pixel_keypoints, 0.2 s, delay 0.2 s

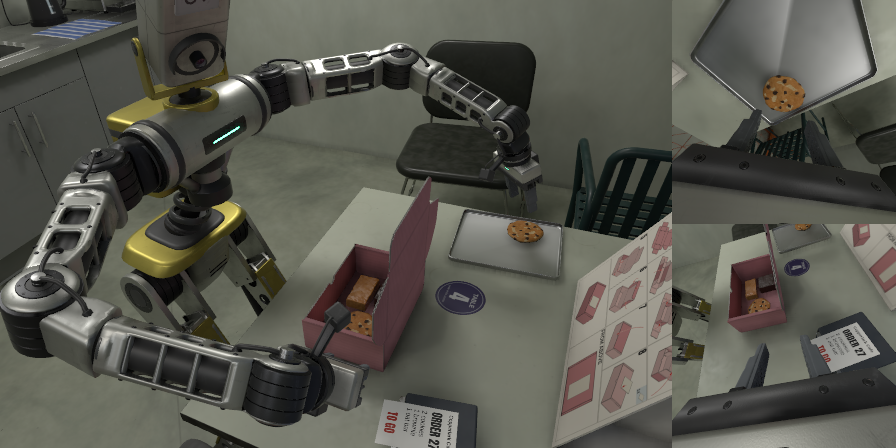R 12 203 738, 35 14 93, 90 20 -38, 45. L 430 -57 1194, 35 71 62, -31 -53 79, 61. Base. Camera 1521, -6 -82 -58

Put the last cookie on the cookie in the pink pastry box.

R474728500 L681412510675455517702489501 B500500500
